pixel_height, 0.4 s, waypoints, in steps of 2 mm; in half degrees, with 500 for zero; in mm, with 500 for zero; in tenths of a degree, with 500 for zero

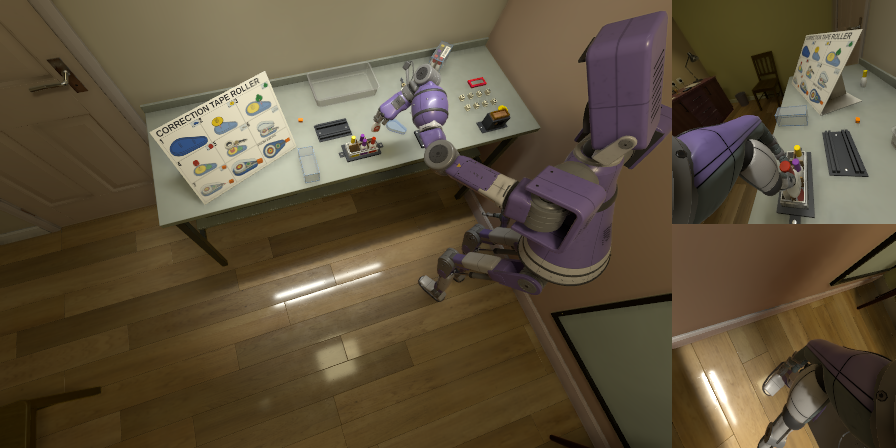R 897 1506 632, -46 86 24, 57 49 -66, 96, tips 15 -12 123, 21 106 124, 4 106 125, -13 107 122. L 216 948 824, -21 95 23, 74 0 68, 4, tips 15 -33 125, 16 -61 125, 7 -44 69, -10 -40 61. Base. Camera 1917, 5 93 37, 100 -5 0

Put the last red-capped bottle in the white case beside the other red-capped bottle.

R488222205t500500500m500500500r500500500 L374124463501489501496t500495499i501504499m500500500r500500500 B500500500
